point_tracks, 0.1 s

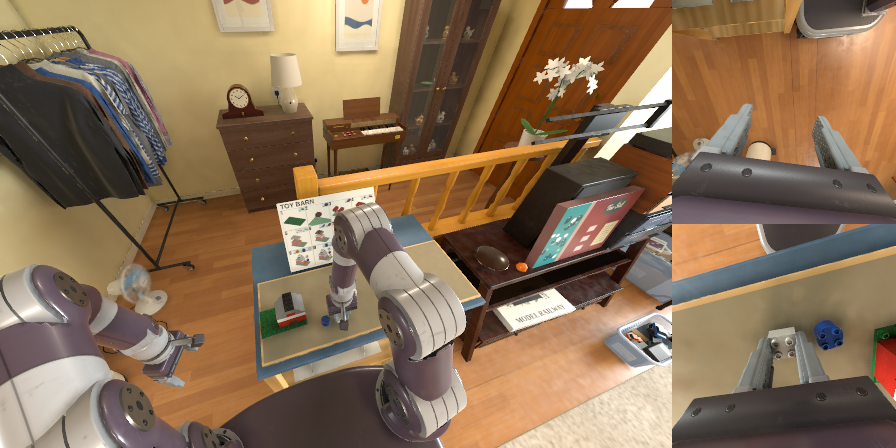R 17 323 793, 0 72 70, -97 16 -18, 30. L -425 396 629, 0 73 68, 3 68 -73, 76. Base. Camera 821, 0 -72 -69
0: (340.7, 297.6, 0.709)
1: (346.8, 312.5, 0.797)
2: (333.0, 315.8, 0.788)
10: (160.9, 349.2, 0.547)
11: (175.3, 384.6, 0.594)
12: (191.3, 345.3, 0.665)
base: (0.000, 0.000, 0.000)

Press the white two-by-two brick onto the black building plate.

0: (337.4, 291.0, 0.683)
1: (339.8, 308.1, 0.768)
2: (334.1, 309.5, 0.764)
10: (160.7, 349.4, 0.547)
11: (175.2, 384.8, 0.594)
12: (191.2, 345.4, 0.664)
